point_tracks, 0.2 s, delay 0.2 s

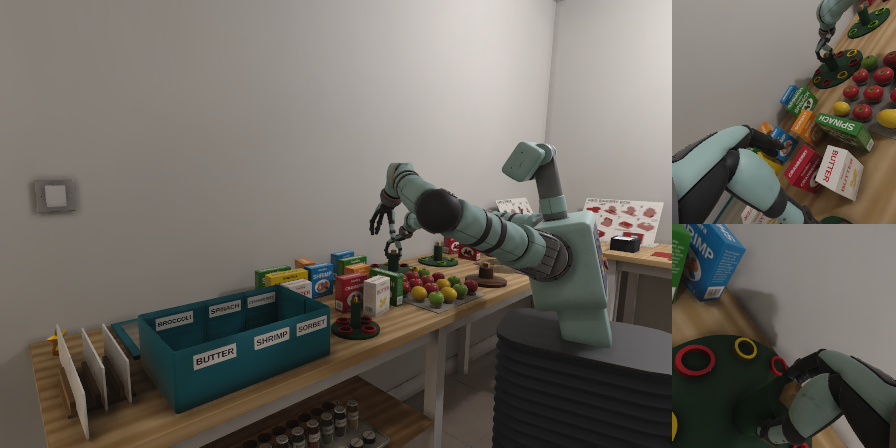R 258 148 1786, 0 99 15, -75 -10 65, 42, tips 13 11 104, 18 65 105, 3 65 105. L 145 31 1200, -1 99 15, 44 14 -89, 81, tips 13 10 103, 18 -89 104, 3 -90 105. Base. Camera 479, 1 -99 -15
0: (392.9, 229.7, 1.769)
1: (398.2, 257.0, 1.766)
2: (386.6, 254.9, 1.807)
3: (0.013, 0.011, 0.104)
4: (0.018, 0.065, 0.105)
5: (0.003, 0.065, 0.105)
10: (383.9, 193.6, 1.182)
11: (392.2, 236.0, 1.155)
12: (374.1, 230.6, 1.245)
13: (0.013, 0.010, 0.103)
14: (0.018, -0.089, 0.104)
15: (0.003, -0.090, 0.105)
base: (0.000, 0.000, 0.000)

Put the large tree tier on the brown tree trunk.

0: (393.8, 220.6, 1.757)
1: (397.6, 247.8, 1.759)
2: (388.7, 246.4, 1.790)
3: (0.014, 0.026, 0.102)
4: (0.017, 0.055, 0.104)
5: (0.003, 0.059, 0.104)
10: (383.8, 193.6, 1.182)
11: (392.1, 236.0, 1.156)
12: (374.1, 230.5, 1.245)
